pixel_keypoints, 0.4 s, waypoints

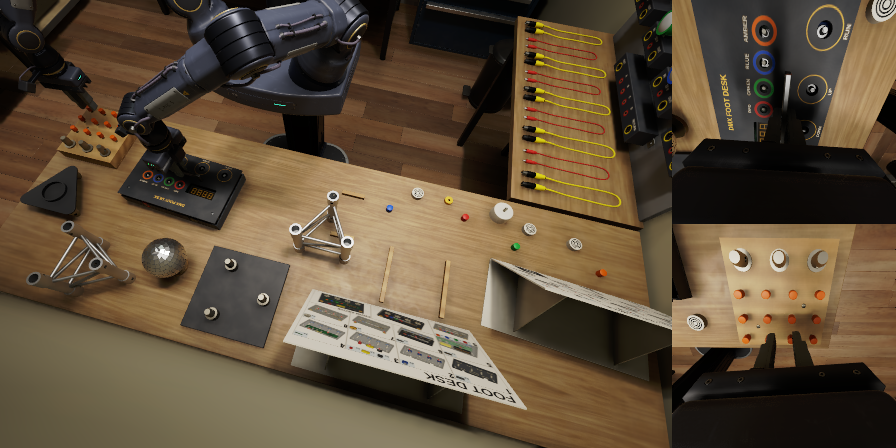R -734 -352 941, -3 40 92, -99 -15 4, 23. L -440 -152 902, -3 40 92, 31 -87 39, 8. Base. Camera 858, 3 -40 -92

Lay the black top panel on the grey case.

R221270500259322500245319500 L326380503347416501343424505 B500500500
